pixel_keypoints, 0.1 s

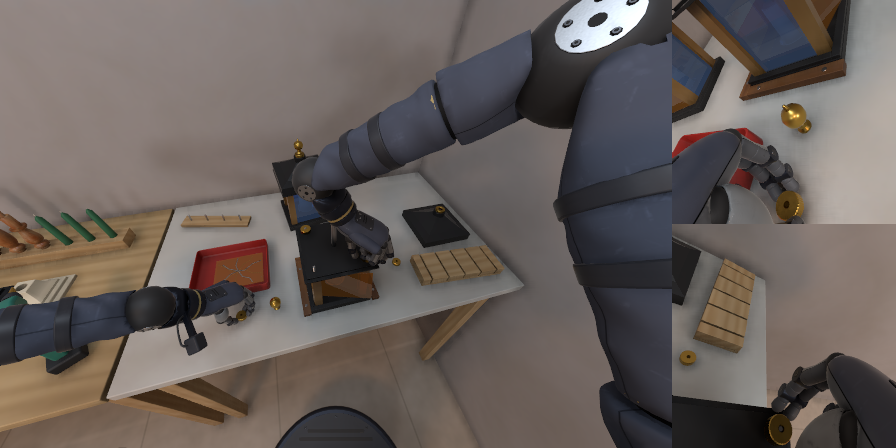R 68 70 511, -1 71 70, 98 14 -13, 32, tips 14 23 124, 23 70 126, 7 70 126, -10 41 63, -21 39 57. L -243 233 581, 0 71 71, -63 55 -55, 18, tips 15 -30 124, 24 -63 125, 6 -64 125, -10 -43 56, -22 -41 51. Base. Head 0 45. Camera 590, 0 -71 -70

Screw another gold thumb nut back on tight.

R536486501518544494541546507t501501500i500500500m499500500r500500501l501500501 L388600500401639507409629493t502486496i498510498m500505499r500500500l500500500 B500500500 E500500
